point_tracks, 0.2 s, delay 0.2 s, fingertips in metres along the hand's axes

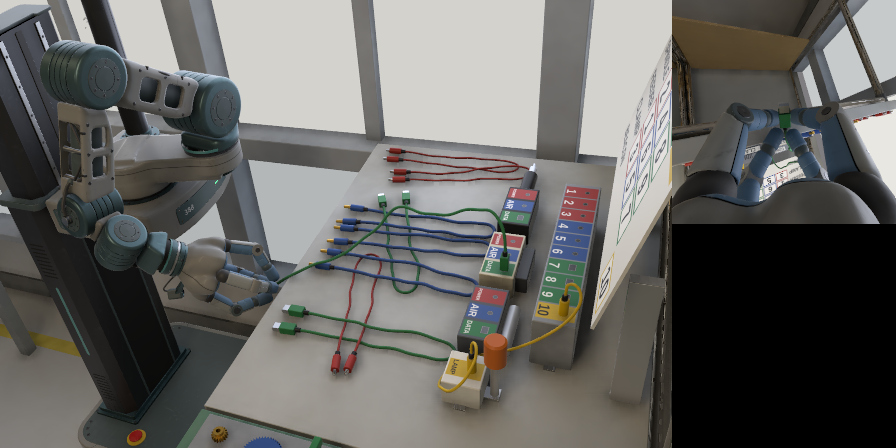R -121 108 1211, 87 30 40, 32 -95 0, 18, tips 0 -20 157, 22 0 158, 0 17 155, -14 0 155. Base. Camera 1634, -12 -80 -59
0: (202.3, 265.7, 1.163)
1: (263.1, 294.4, 1.211)
2: (270.0, 274.2, 1.211)
3 thumb: (0.000, -0.020, 0.157)
4 index: (0.022, 0.000, 0.158)
5 middle: (0.000, 0.017, 0.155)
6 ring: (-0.014, 0.000, 0.155)
base: (0.000, 0.000, 0.000)

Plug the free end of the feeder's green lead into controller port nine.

0: (211.8, 246.9, 1.172)
1: (262.0, 290.7, 1.216)
2: (273.0, 274.8, 1.217)
3 thumb: (0.000, -0.016, 0.156)
4 index: (0.017, 0.000, 0.156)
